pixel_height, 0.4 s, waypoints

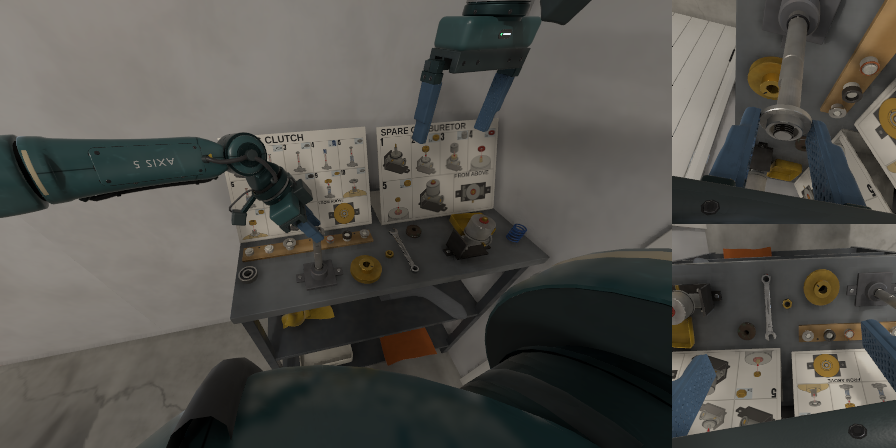R 175 120 342, 0 100 0, -92 0 -38, 110. L -44 336 347, 49 87 10, -20 0 98, 36. Base. Camera 507, 0 68 73, 100 0 0

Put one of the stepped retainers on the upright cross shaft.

R453126387 L316244120500500500487 B500500500
